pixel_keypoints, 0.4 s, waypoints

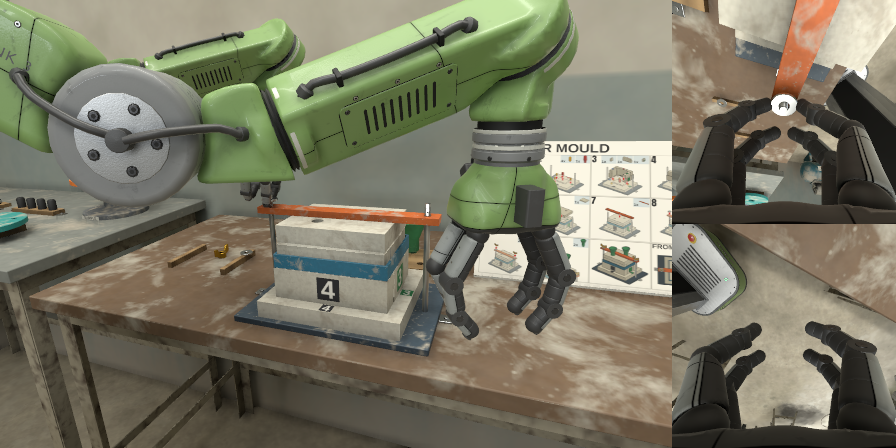R 156 87 410, 4 96 29, 100 -6 8, 48, tips 18 -32 147, 18 32 147, -18 31 147, -18 -31 147. L -140 -54 767, -17 93 32, -11 30 -95, 24, tips 18 20 146, 18 -20 146, -18 -11 144, -18 12 144. Base. Camera 371, -4 -96 -29

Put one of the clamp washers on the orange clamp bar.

R665453501621633500691625501t500500500i500500500m500500500r500500500 L431363503421463512426456494t500496499i500507498m500500500r500500500 B500500500
